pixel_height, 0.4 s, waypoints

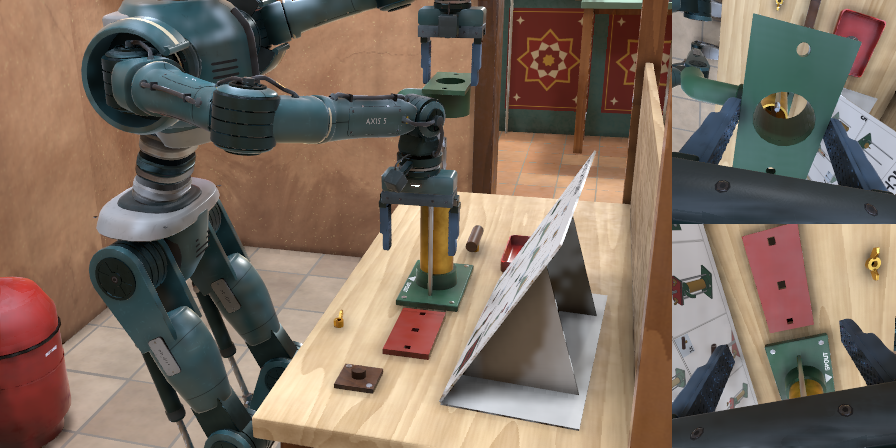R 117 529 1243, 1 100 0, -96 1 29, 94. L 193 314 1486, -1 100 0, 96 1 -29, 74. Base. Camera 681, -1 37 93, 100 3 0

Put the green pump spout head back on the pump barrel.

R415304056500500500500 L439065404499500499489 B500500500
